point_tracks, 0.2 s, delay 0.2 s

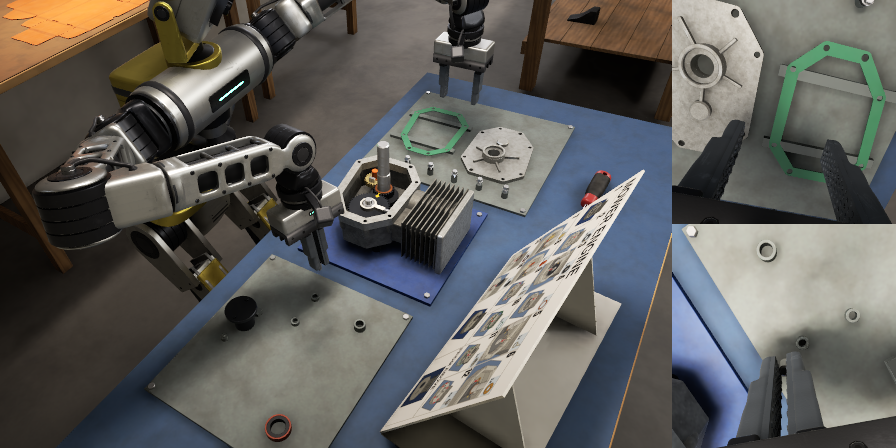R -29 59 909, 18 80 57, -76 48 -43, 6. L 264 -278 1174, 7 73 69, -84 -32 43, 60. Base. Camera 1577, -7 -73 -68
0: (301.6, 198.3, 0.841)
1: (323.6, 254.3, 0.915)
2: (311.2, 262.4, 0.903)
10: (463.4, 39.8, 1.092)
11: (441.1, 89.2, 1.191)
12: (476.0, 97.5, 1.157)
base: (0.000, 0.000, 0.000)

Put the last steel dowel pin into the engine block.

0: (339.1, 151.2, 0.846)
1: (357.4, 209.4, 0.922)
2: (350.5, 216.4, 0.911)
10: (463.5, 39.7, 1.092)
11: (441.1, 89.1, 1.191)
12: (476.0, 97.4, 1.157)
